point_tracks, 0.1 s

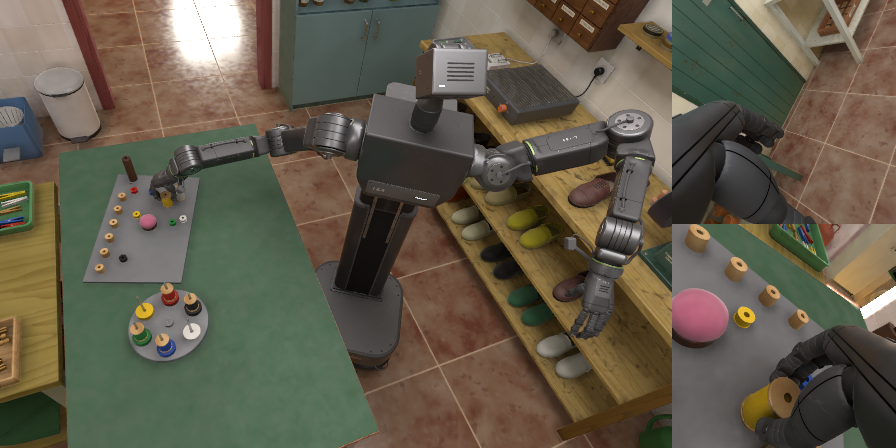R -548 -87 1379, -12 59 80, -99 -15 -4, 28, tips 13 18 104, 20 58 106, 6 59 105, -8 34 55, -18 33 50. L 533 201 969, -12 59 79, 18 -77 61, 81, tips 13 10 103, 18 -89 104, 3 -90 105, -11 -90 102, -24 -88 86. Base. Camera 1156, 12 -60 -79
0: (156.9, 170.4, 1.283)
1: (172.3, 197.2, 1.380)
2: (157.3, 194.9, 1.378)
3: (0.013, 0.018, 0.104)
4: (0.020, 0.058, 0.106)
5: (0.006, 0.059, 0.105)
6: (-0.008, 0.034, 0.055)
7: (-0.018, 0.033, 0.050)
10: (604.0, 286.8, 0.873)
11: (567.5, 292.7, 0.999)
12: (574.5, 332.8, 0.938)
13: (0.013, 0.010, 0.103)
14: (0.018, -0.089, 0.104)
15: (0.003, -0.090, 0.105)
16: (-0.011, -0.090, 0.102)
17: (-0.024, -0.088, 0.086)
base: (0.000, 0.000, 0.000)

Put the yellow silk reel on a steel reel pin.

0: (156.9, 169.8, 1.281)
1: (169.5, 196.2, 1.378)
2: (159.6, 194.8, 1.376)
3: (0.014, 0.029, 0.102)
4: (0.019, 0.053, 0.105)
5: (0.006, 0.054, 0.104)
6: (-0.008, 0.034, 0.052)
7: (-0.018, 0.033, 0.048)
10: (604.0, 286.9, 0.873)
11: (567.4, 292.7, 0.999)
12: (574.5, 332.8, 0.938)
